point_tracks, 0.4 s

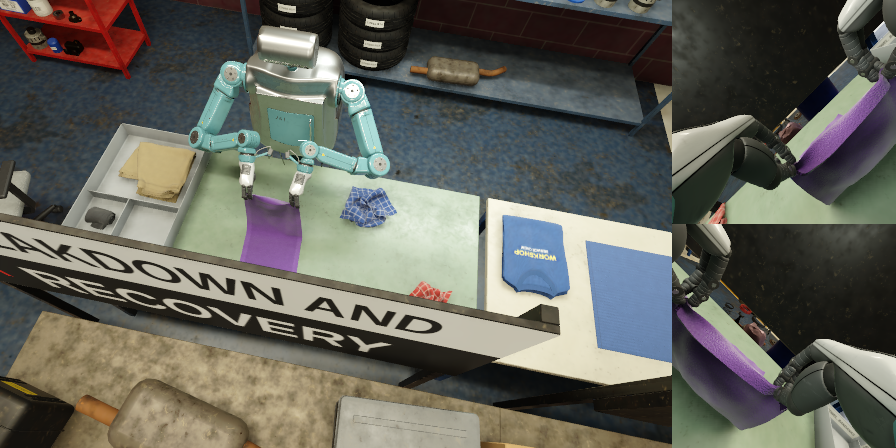R -345 -117 1586, -7 67 74, -9 73 -67, 0, tips 14 44 121, 20 57 125, 4 56 124. L -163 -84 1578, -11 66 74, 22 -71 67, 0, tips 15 -42 123, 22 -56 126, 1 -51 124. Base. Camera 1585, 5 -46 -89
0: (246.4, 171.1, 1.497)
1: (249.8, 192.3, 1.593)
2: (248.6, 195.7, 1.579)
3: (0.014, 0.044, 0.121)
4: (0.020, 0.057, 0.125)
5: (0.004, 0.056, 0.124)
10: (295.5, 179.8, 1.489)
11: (295.1, 200.4, 1.585)
12: (293.7, 203.8, 1.572)
13: (0.015, -0.042, 0.123)
14: (0.022, -0.056, 0.126)
15: (0.001, -0.051, 0.124)
base: (0.000, 0.000, 0.000)

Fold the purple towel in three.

0: (250.7, 169.2, 1.546)
1: (253.8, 188.9, 1.644)
2: (252.7, 192.3, 1.631)
3: (0.019, 0.070, 0.107)
4: (0.020, 0.035, 0.115)
5: (0.005, 0.045, 0.119)
10: (297.9, 177.4, 1.538)
11: (297.6, 196.8, 1.636)
12: (296.2, 200.1, 1.624)
13: (0.019, -0.073, 0.107)
14: (0.020, -0.031, 0.114)
15: (0.004, -0.041, 0.119)
